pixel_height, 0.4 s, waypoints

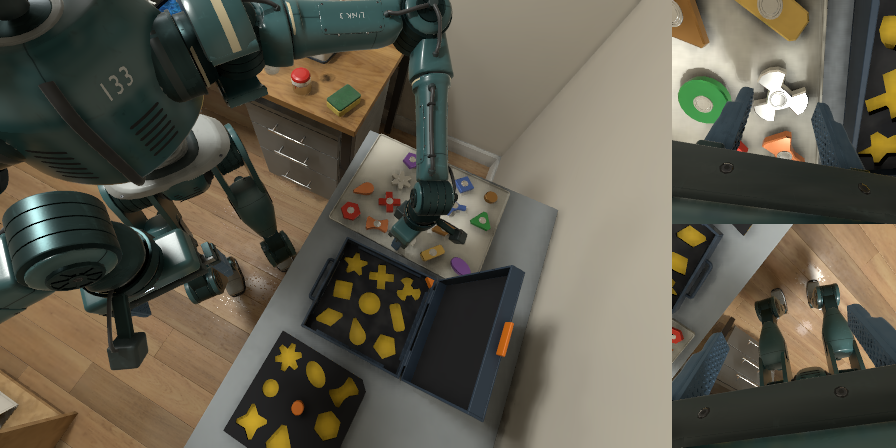R -206 438 77, 0 100 0, -88 0 -47, 110. L 174 694 245, -1 100 1, -72 0 -69, 55. Base. Camera 731, 1 93 37, 100 -1 0

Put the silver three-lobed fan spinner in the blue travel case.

L403237022500500500500 B500500500
